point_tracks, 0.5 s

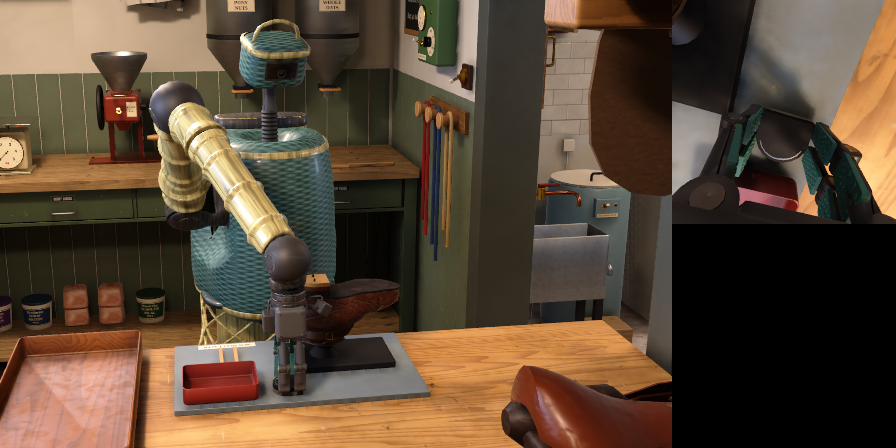R -88 287 1705, 0 96 26, 17 26 -95, 56. Camera 1629, 0 -96 -26
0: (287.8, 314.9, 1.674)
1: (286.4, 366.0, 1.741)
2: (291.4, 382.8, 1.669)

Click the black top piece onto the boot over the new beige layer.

0: (287.2, 267.9, 1.650)
1: (286.1, 322.6, 1.712)
2: (290.4, 335.5, 1.650)
